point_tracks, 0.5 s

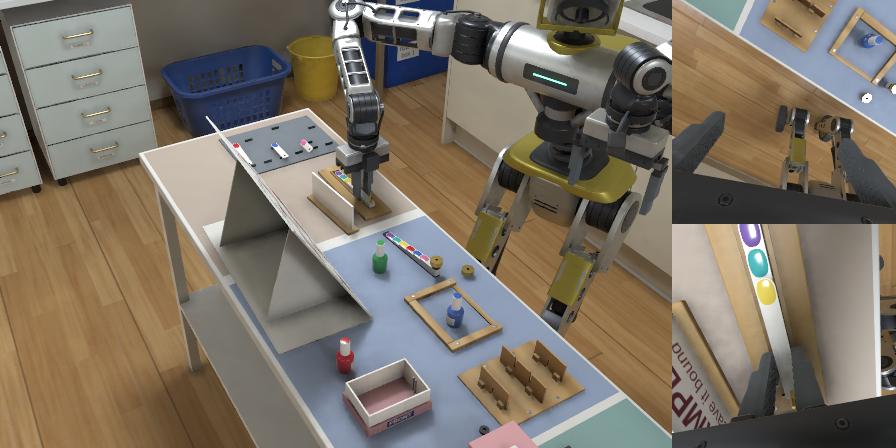R 59 -77 1629, 1 79 61, 87 -30 38, 16. L 432 -52 1133, 1 80 61, -73 -41 54, 110. Base. Camera 950, -1 -80 -61
0: (361.8, 143.8, 1.556)
1: (354.2, 191.5, 1.622)
2: (367.9, 186.9, 1.636)
10: (626.3, 123.2, 1.061)
11: (570.6, 174.8, 1.169)
12: (648.1, 206.2, 1.098)
base: (0.000, 0.000, 0.000)

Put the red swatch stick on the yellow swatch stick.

0: (360.9, 138.0, 1.548)
1: (351.0, 186.9, 1.612)
2: (369.3, 180.9, 1.630)
10: (626.2, 123.2, 1.061)
11: (570.6, 174.8, 1.169)
12: (648.1, 206.2, 1.098)
